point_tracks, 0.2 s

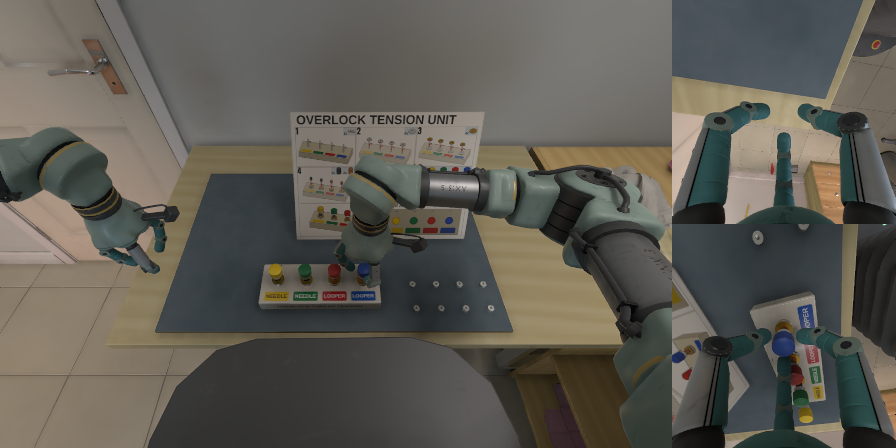R 57 91 644, 0 62 79, -69 57 -44, 34, tips 0 -25 146, 22 12 146, -22 13 146. L -363 66 607, 0 62 79, 63 61 -48, 38, tips 0 27 146, 23 -13 147, -24 -14 147. Base. Head -1 52. Camera 656, 0 -62 -79
0: (367.4, 232.7, 0.550)
1: (371.2, 259.2, 0.656)
2: (354.0, 275.8, 0.632)
3: (0.000, -0.025, 0.146)
4: (0.022, 0.012, 0.146)
5: (-0.022, 0.013, 0.146)
10: (112.3, 217.8, 0.513)
11: (152.4, 267.1, 0.593)
12: (142.1, 247.4, 0.621)
13: (0.000, 0.027, 0.146)
14: (0.023, -0.013, 0.147)
15: (-0.024, -0.014, 0.147)
base: (0.000, 0.000, 0.000)
head: (-0.011, 0.900)

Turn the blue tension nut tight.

0: (367.5, 232.6, 0.550)
1: (364.6, 256.2, 0.660)
2: (360.9, 279.0, 0.627)
4: (0.021, 0.012, 0.146)
10: (112.3, 217.8, 0.513)
11: (152.4, 267.2, 0.593)
12: (142.0, 247.4, 0.621)
14: (0.023, -0.014, 0.147)
15: (-0.023, -0.014, 0.147)
head: (-0.010, 0.900)
